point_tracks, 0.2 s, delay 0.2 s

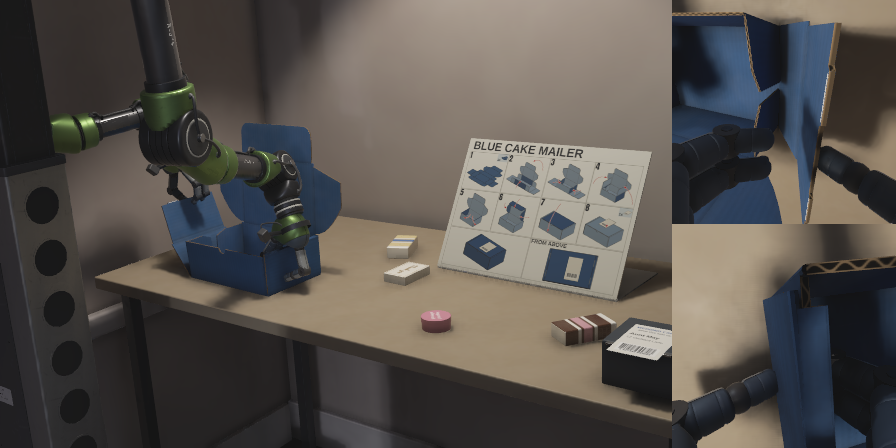R -113 121 1943, -16 93 32, -73 -33 60, 4, tips 0 -11 128, 12 10 129, -12 10 129. L -330 -47 2132, 40 91 12, -64 19 74, 28, tips 0 30 130, 12 -15 130, -12 -16 130. Base. Camera 1423, -7 -96 -26
0: (290.3, 227.3, 1.904)
1: (286.2, 281.5, 1.936)
2: (278.5, 277.4, 1.950)
3: (0.000, -0.011, 0.128)
4: (0.012, 0.010, 0.129)
5: (-0.012, 0.010, 0.129)
10: (173.3, 156.3, 2.117)
11: (189.6, 205.0, 2.150)
12: (200.5, 200.9, 2.114)
13: (0.000, 0.030, 0.130)
14: (0.012, -0.015, 0.130)
15: (-0.012, -0.016, 0.130)
base: (0.000, 0.000, 0.000)

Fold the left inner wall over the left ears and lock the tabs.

0: (290.4, 228.1, 1.904)
1: (285.5, 281.8, 1.937)
2: (279.1, 278.4, 1.949)
3: (0.000, -0.001, 0.122)
4: (0.012, 0.001, 0.124)
5: (-0.012, 0.001, 0.124)
10: (153.9, 146.5, 2.146)
11: (170.7, 195.4, 2.177)
12: (182.6, 188.6, 2.130)
13: (0.000, 0.032, 0.129)
14: (0.012, -0.025, 0.130)
15: (-0.012, -0.025, 0.130)
